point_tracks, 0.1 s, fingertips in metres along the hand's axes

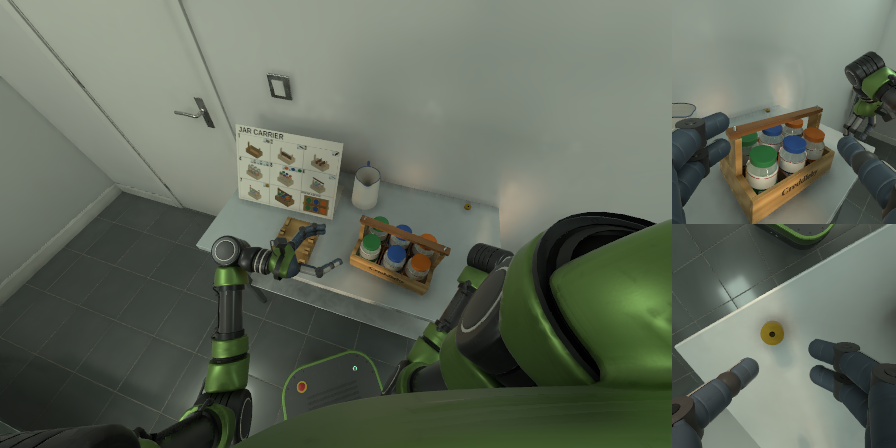R 414 249 733, 0 55 84, -75 -55 36, 40, tips 0 -29 145, 12 28 147, -12 28 146. L -21 55 628, 91 -30 29, 41 75 -52, 86, tips 0 52 146, 12 -51 147, -12 -51 147. Base. Head -17 56. Camera 822, 0 -56 -83
0: (495.3, 293.9, 0.633)
1: (483.2, 313.1, 0.722)
2: (464.1, 299.6, 0.744)
3 thumb: (0.000, -0.029, 0.145)
4 index: (0.012, 0.028, 0.147)
5 middle: (-0.012, 0.028, 0.146)
10: (281.2, 260.6, 0.594)
11: (335.2, 261.9, 0.601)
12: (319.0, 228.8, 0.656)
13 thumb: (0.000, 0.052, 0.146)
14 index: (0.012, -0.051, 0.147)
15 middle: (-0.012, -0.051, 0.147)
base: (0.000, 0.000, 0.000)
head: (-0.289, 0.980)

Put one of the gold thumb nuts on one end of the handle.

0: (494.9, 302.2, 0.639)
1: (482.1, 321.5, 0.727)
2: (464.3, 306.2, 0.751)
10: (281.2, 260.6, 0.593)
11: (335.3, 261.9, 0.600)
12: (319.0, 228.8, 0.655)
